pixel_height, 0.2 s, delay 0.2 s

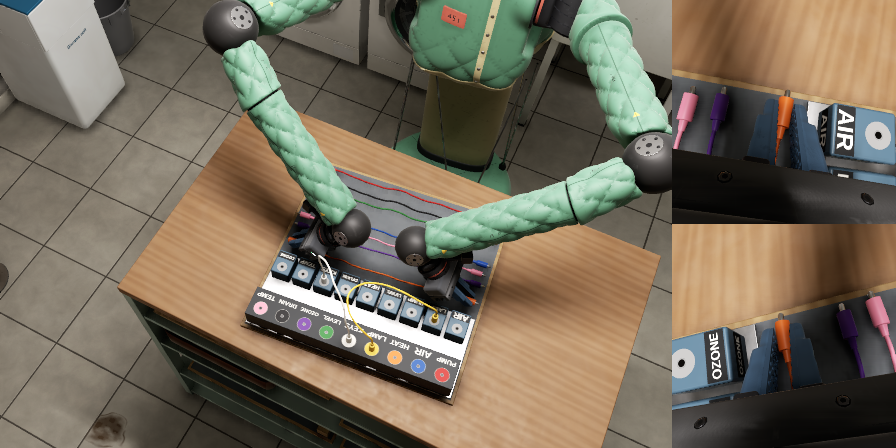R -112 1497 829, -64 72 26, 39 2 92, 12. L 290 1487 669, 63 73 -27, -39 0 -92, 12. Base. Camera 1541, -1 86 50, 100 1 0

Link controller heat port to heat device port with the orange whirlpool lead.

R302229099477515485488 L472284136510499524488 B500500500
